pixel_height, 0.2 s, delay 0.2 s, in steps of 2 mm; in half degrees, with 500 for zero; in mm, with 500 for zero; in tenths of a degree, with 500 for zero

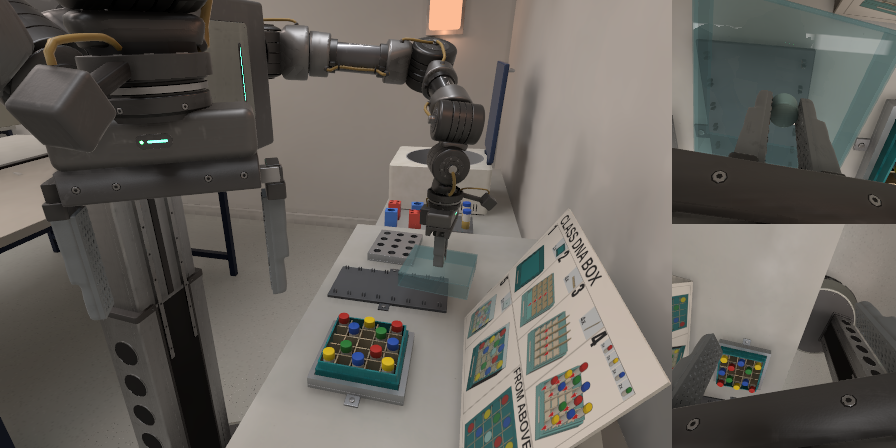R -106 150 248, 0 100 0, -98 0 -22, 110. L 211 415 771, 0 100 0, -41 1 -91, 21. Base. Camera 1391, -1 39 92, 100 3 0

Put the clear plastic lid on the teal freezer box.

R190283620 L406279488499492500479 B500500500
